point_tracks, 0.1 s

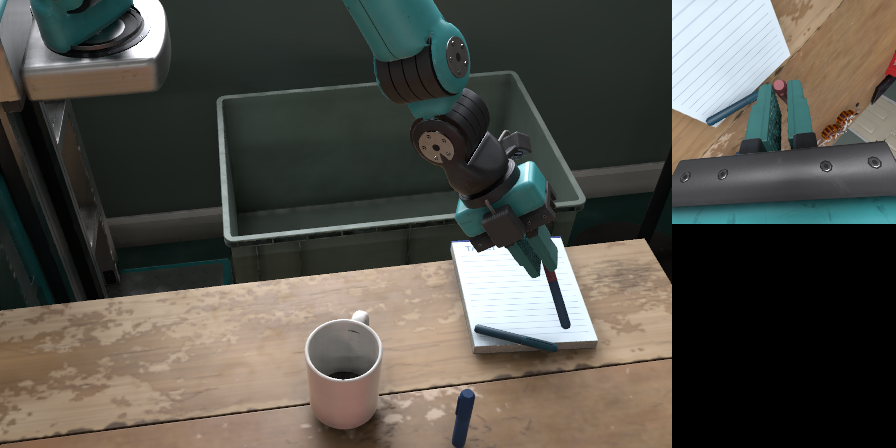R 230 37 874, 59 74 33, 77 -39 -51, 10. Camera 743, -1 -71 -70
0: (483.1, 175.3, 0.835)
1: (527.2, 260.8, 0.881)
2: (551.3, 250.9, 0.866)

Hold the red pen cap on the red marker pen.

0: (480.6, 177.1, 0.847)
1: (524.2, 266.1, 0.884)
2: (539.8, 257.3, 0.880)
